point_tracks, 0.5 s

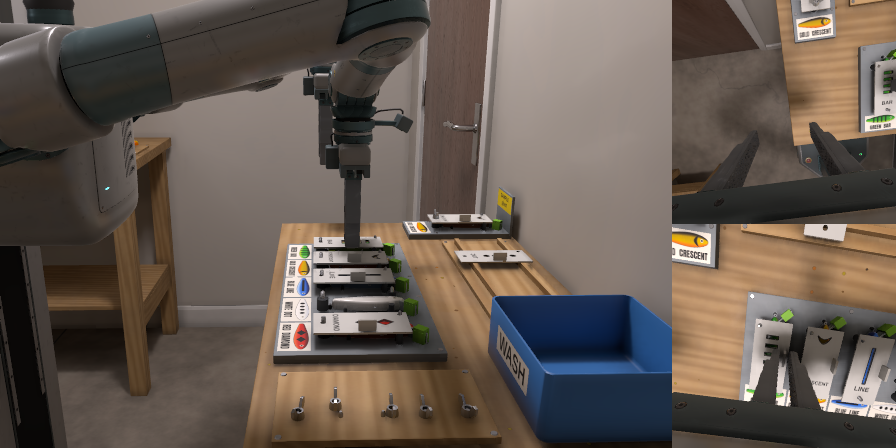R 27 24 1026, 0 96 28, 4 28 -96, 15. L -22 -143 1244, -1 96 28, 5 29 -96, 80. Base. Camera 350, 0 -96 -28
0: (351.7, 167.9, 0.992)
1: (350.3, 233.9, 1.042)
2: (351.5, 240.1, 1.009)
10: (324.5, 95.0, 1.210)
11: (325.2, 158.4, 1.196)
12: (323.4, 149.9, 1.292)
base: (0.000, 0.000, 0.000)

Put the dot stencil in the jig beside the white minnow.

0: (368.6, 151.5, 0.979)
1: (366.4, 219.1, 1.030)
2: (368.3, 224.9, 0.996)
10: (324.5, 95.0, 1.209)
11: (325.1, 158.3, 1.196)
12: (323.4, 149.9, 1.292)
